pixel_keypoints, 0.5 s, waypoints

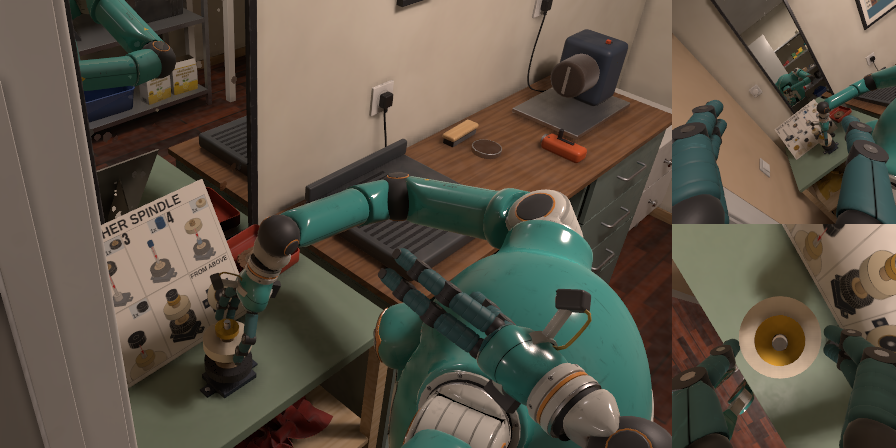R -193 203 1345, -41 78 47, -32 -60 73, 94, tips 0 -58 145, 12 51 147, -12 53 146. L 106 64 718, -53 -52 67, 64 28 72, 126, tips 0 75 145, 12 -74 147, -12 -74 147. Base. Camera 1085, 6 -80 -59

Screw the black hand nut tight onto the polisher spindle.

R416569521424671532377621504t500502500i500505500m500503500 L690712500 B500500500
